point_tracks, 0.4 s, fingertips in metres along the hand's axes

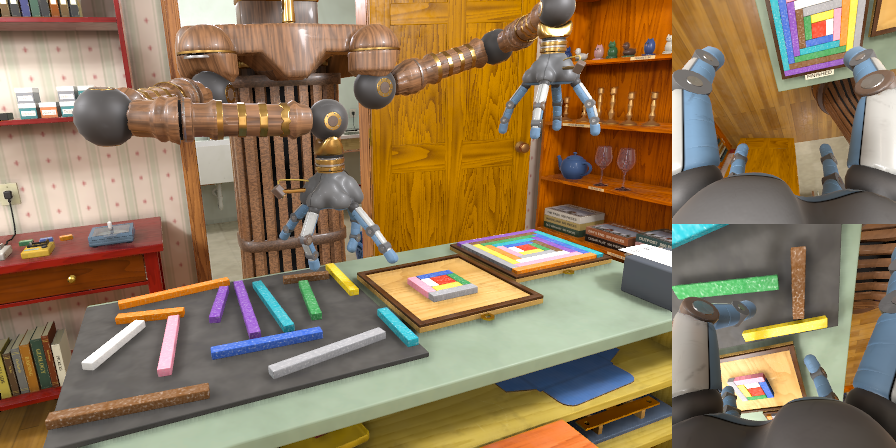R -4 63 1028, 4 96 28, 61 -24 75, 108, tips 0 -64 179, 146 0 157, 0 63 179, -146 0 157. L 538 -244 1213, 4 96 27, -59 24 -77, 195, tips 0 110 179, 110 0 179, 0 -110 179, -110 0 179. Camera 418, -4 -96 -27
0: (330.5, 198.1, 0.995)
1: (314.0, 261.2, 0.980)
2: (350.3, 244.0, 1.076)
3 thumb: (0.000, -0.064, 0.179)
4 index: (0.146, 0.000, 0.157)
5 middle: (0.000, 0.063, 0.179)
6 ring: (-0.146, 0.000, 0.157)
10: (549.7, 78.0, 1.180)
11: (534.4, 131.2, 1.130)
12: (555.8, 123.6, 1.295)
13 thumb: (0.000, 0.110, 0.179)
14 index: (0.110, 0.000, 0.179)
15 middle: (0.000, -0.110, 0.179)
16 ring: (-0.110, 0.000, 0.179)

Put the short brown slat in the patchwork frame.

0: (317.3, 199.2, 1.001)
1: (294.7, 260.2, 0.998)
2: (343.8, 246.2, 1.072)
3 thumb: (0.000, -0.065, 0.179)
4 index: (0.145, 0.000, 0.158)
5 middle: (0.000, 0.065, 0.179)
10: (549.8, 78.1, 1.180)
11: (534.4, 131.3, 1.130)
12: (555.9, 123.7, 1.295)
